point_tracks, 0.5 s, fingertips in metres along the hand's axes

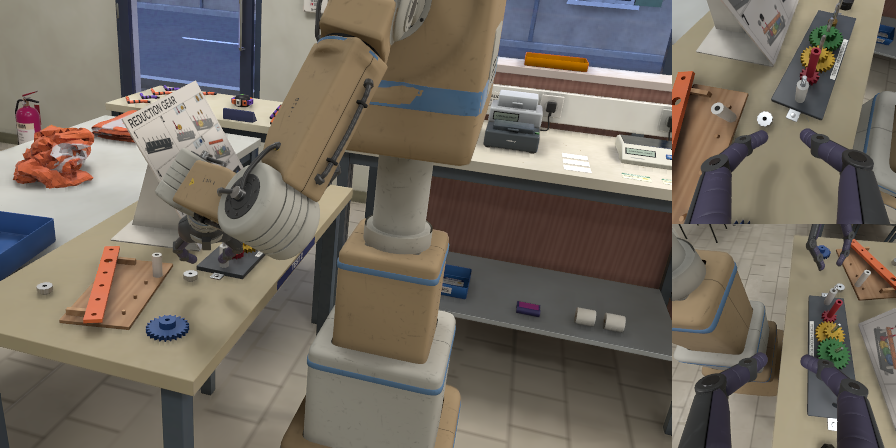R -58 -81 1366, -19 94 -28, -97 -14 18, 38, tips 0 -27 146, 0 27 146. L -233 61 1164, -16 48 86, 98 0 18, 36, tips 0 27 146, 0 -26 147. Base. Camera 594, 7 -92 -39
0: (318.7, 134.0, 1.400)
1: (320.8, 186.7, 1.361)
2: (294.6, 183.1, 1.371)
3 thumb: (0.000, -0.027, 0.146)
4 index: (0.000, 0.027, 0.146)
10: (205.7, 225.1, 1.060)
11: (222.4, 256.7, 1.169)
12: (190.7, 256.8, 1.159)
13 thumb: (0.000, 0.027, 0.146)
14 index: (0.000, -0.026, 0.147)
base: (0.000, 0.000, 0.000)

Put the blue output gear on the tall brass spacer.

0: (318.7, 134.0, 1.399)
1: (320.8, 186.7, 1.361)
2: (294.5, 183.1, 1.371)
3 thumb: (0.000, -0.027, 0.147)
10: (181.4, 250.4, 0.964)
11: (192.1, 284.6, 1.071)
12: (156.9, 289.7, 1.048)
14 index: (0.000, -0.027, 0.147)
